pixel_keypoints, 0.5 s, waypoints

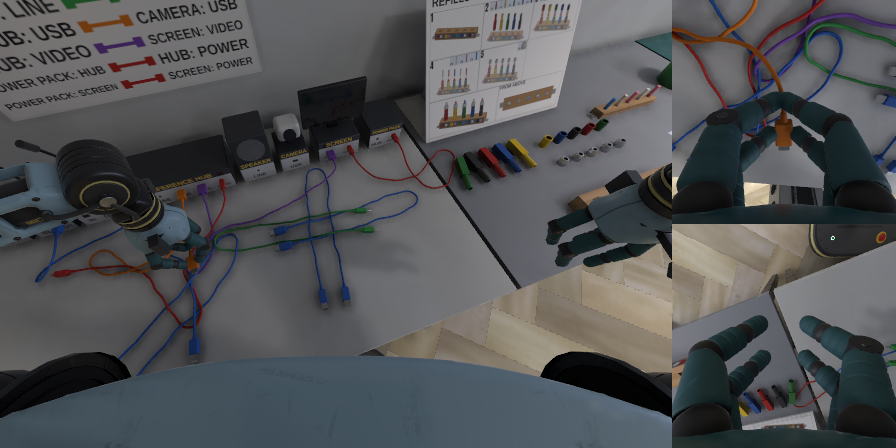R 369 39 414, 0 50 87, -100 0 0, 27, tips 19 -21 131, 19 21 131, -19 21 131, -19 -21 131. L -281 55 507, 0 50 87, 90 -39 22, 0, tips 19 2 130, 19 -7 131, -19 -13 131, -19 13 131. Base. Head 0 60. Camera 568, 0 -50 -87

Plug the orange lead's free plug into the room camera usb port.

R812470501750535500717535500t500500500i500501500m500500501r500500500 L314494503357538502346544502t499469475i500544459m500545463r500455462 B493485470 E500499
